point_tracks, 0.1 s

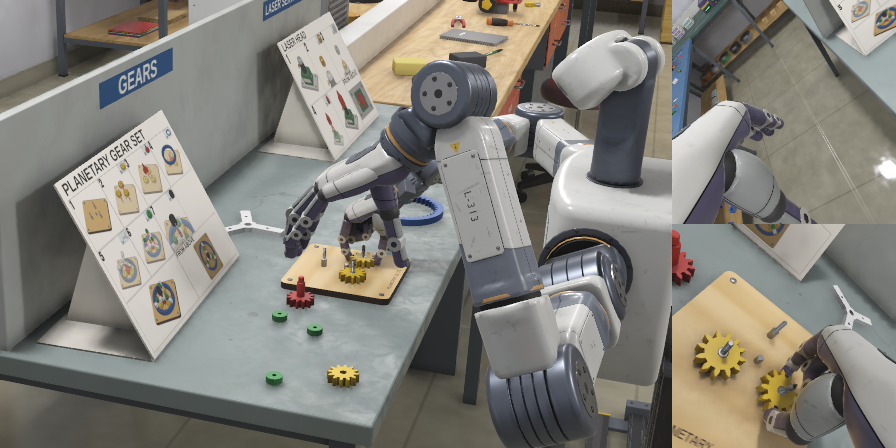R 49 59 2031, -5 93 36, -97 -13 22, 22, tips 14 22 124, 14 72 125, 6 45 63, -10 42 56, -22 41 51. L 15 29 1256, -5 93 37, 96 14 -24, 96, tips 15 12 123, 21 -106 124, 4 -106 125, -13 -107 122, -28 -104 102. Camera 828, 5 -93 -37
0: (365.9, 193.5, 1.987)
1: (373.1, 257.3, 2.026)
2: (350.9, 254.1, 2.035)
3: (0.014, 0.022, 0.124)
4: (0.014, 0.072, 0.125)
5: (0.006, 0.045, 0.063)
6: (-0.010, 0.042, 0.056)
7: (-0.022, 0.041, 0.051)
10: (354.6, 146.5, 1.212)
11: (399.1, 256.3, 1.243)
12: (299.5, 240.8, 1.270)
13: (0.015, 0.012, 0.123)
14: (0.021, -0.106, 0.124)
15: (0.004, -0.106, 0.125)
16: (-0.013, -0.107, 0.122)
17: (-0.028, -0.104, 0.102)

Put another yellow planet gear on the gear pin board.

0: (365.8, 193.3, 1.987)
1: (369.2, 256.6, 2.028)
2: (354.7, 254.5, 2.033)
3: (0.014, 0.032, 0.122)
4: (0.016, 0.061, 0.123)
10: (354.5, 146.5, 1.212)
11: (399.0, 256.3, 1.243)
12: (299.3, 240.8, 1.270)
